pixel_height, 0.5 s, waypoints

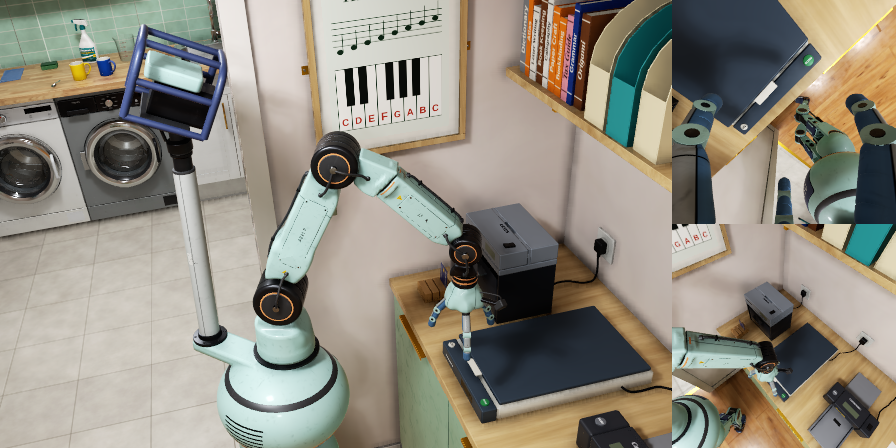R 221 1106 1294, -1 100 0, -89 0 -46, 142, tips 0 -82 147, 71 41 147, -71 41 147. Camera 1303, -4 51 86, 100 8 0

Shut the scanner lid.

done
